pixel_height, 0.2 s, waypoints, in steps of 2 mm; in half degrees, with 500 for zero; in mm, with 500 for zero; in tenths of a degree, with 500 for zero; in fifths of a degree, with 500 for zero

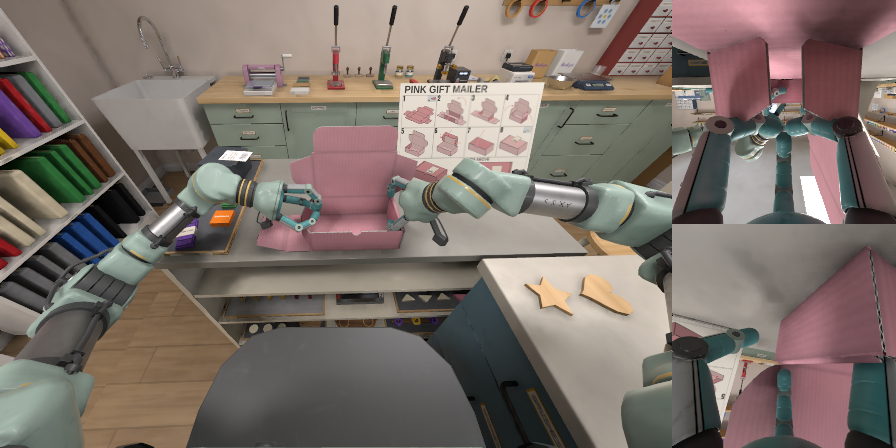R 158 378 437, -22 73 65, -97 -22 -8, 63, tips 0 -39 141, 40 14 141, -32 19 141. L -38 356 402, 95 32 3, -18 45 87, 6, tips 0 11 133, 10 -6 133, -9 -6 133. Base. Head 0 45. Camera 1293, 0 71 71, 100 0 0

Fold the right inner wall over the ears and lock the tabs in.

R398207457500500498485i491486495m499501500 L320215460501500498514t500502500i519507504m500500500 B500500500
